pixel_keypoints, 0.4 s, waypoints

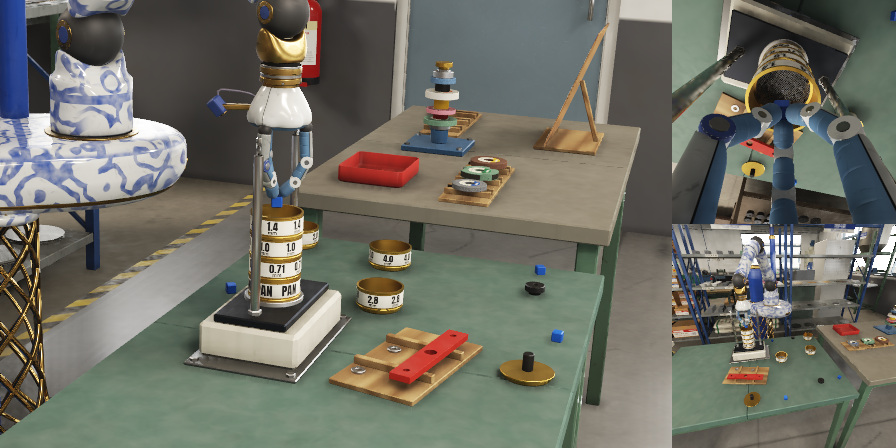R -86 -55 1628, -5 96 28, 48 -22 85, 5, tips 0 -11 147, 9 5 148, -8 4 147. Base. Camera 1384, 4 -96 -28

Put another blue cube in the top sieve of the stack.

R443329501437452503445448500t500506497i491495495m507496496 B500500500
